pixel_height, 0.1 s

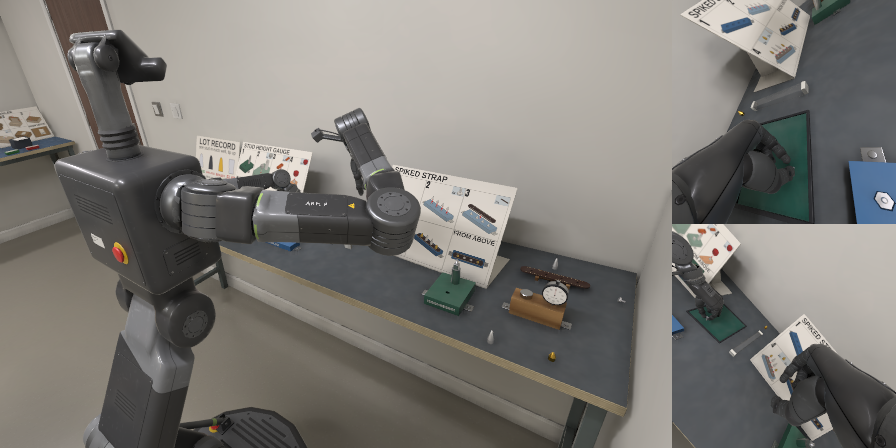R 50 398 992, 0 100 0, 36 0 93, 12, tips 15 28 124, 15 66 125, 7 43 74, -10 41 66, -22 39 60. L -138 669 1291, 0 100 0, -100 0 8, 0, tips 15 -37 124, 16 -57 126, 6 -44 74, -10 -40 66, -21 -39 59. Base. Camera 699, -3 45 89, 100 7 0

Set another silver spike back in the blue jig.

R362187302500500500501t500500500i500499500m500500499r500500499l500500500 L311229022t500500501i500499500m500500499r500500500l500500500 B500500500
